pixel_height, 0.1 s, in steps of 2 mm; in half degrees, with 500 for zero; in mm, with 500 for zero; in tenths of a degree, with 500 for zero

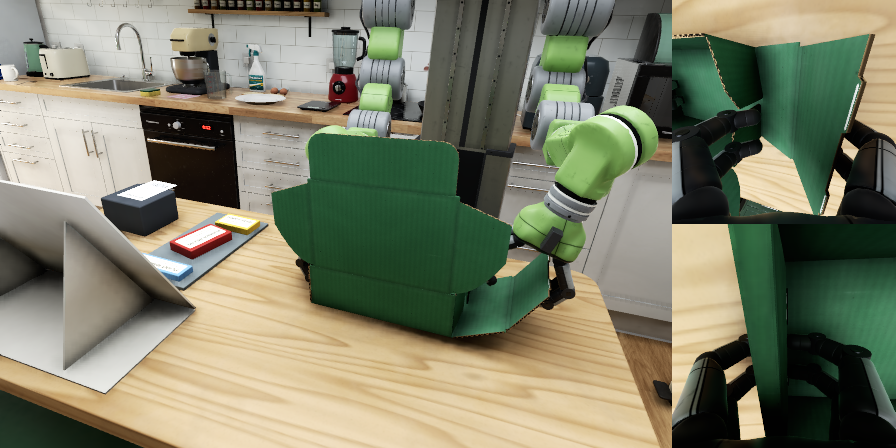R 1 448 666, 0 100 0, 91 0 -41, 4, tips 19 -11 130, 18 9 130, -18 9 130, -18 -11 130. L 280 367 541, -27 96 12, 87 29 -39, 47, tips 19 32 131, 18 -31 131, -18 -31 130, -18 32 130. Base. Camera 1309, 1 44 90, 100 -3 0

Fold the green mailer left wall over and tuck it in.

R329282431500500500496t499515489i500476481m500476482r500526481 L491275479500501499499t500499500i500500500m500500500r500499500 B500500500
